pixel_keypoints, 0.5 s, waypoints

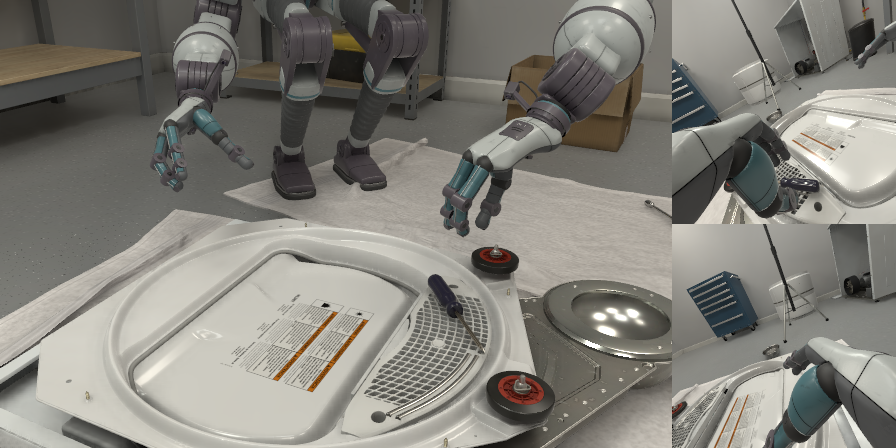R -214 -96 1064, 57 77 -28, -67 25 -70, 119, tips 21 -14 152, 34 130 154, 9 130 155. L 204 -7 923, -25 90 36, 72 -7 69, 46, tips 21 -24 153, 34 -91 155, 9 -91 154. Camera 600, 0 -91 -41

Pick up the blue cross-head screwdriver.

R342342500407406500343428500t500500500i500500500m499500500 L630443457640554453597561481t500500500i500500500m500500500
